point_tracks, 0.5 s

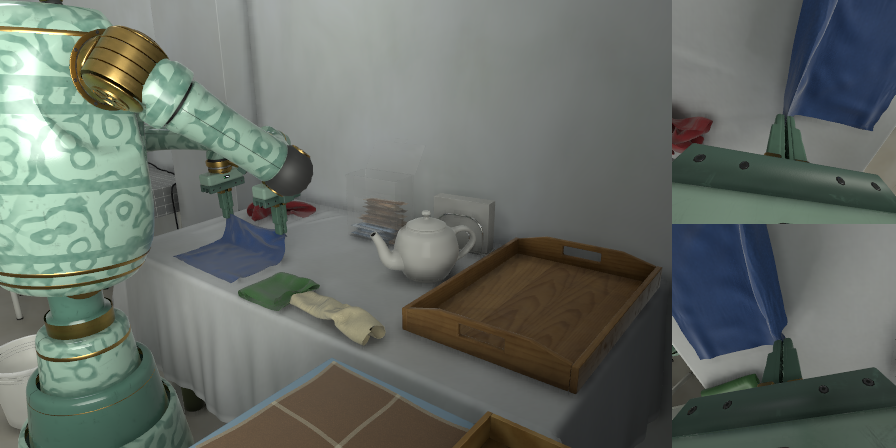R -135 12 1325, 8 93 36, 69 -31 66, 2. L -295 -30 1474, 10 93 35, -68 32 -66, 2. Base. Camera 495, -5 -95 -31
0: (274.4, 180.9, 1.282)
1: (276.7, 229.1, 1.317)
2: (283.4, 226.3, 1.332)
10: (219.6, 169.7, 1.432)
11: (223.8, 213.3, 1.467)
12: (230.3, 210.9, 1.481)
base: (0.000, 0.000, 0.000)

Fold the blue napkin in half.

0: (254.9, 179.7, 1.236)
1: (261.1, 228.7, 1.278)
2: (267.5, 225.5, 1.291)
10: (200.3, 168.4, 1.386)
11: (208.1, 212.4, 1.428)
12: (214.3, 209.6, 1.441)
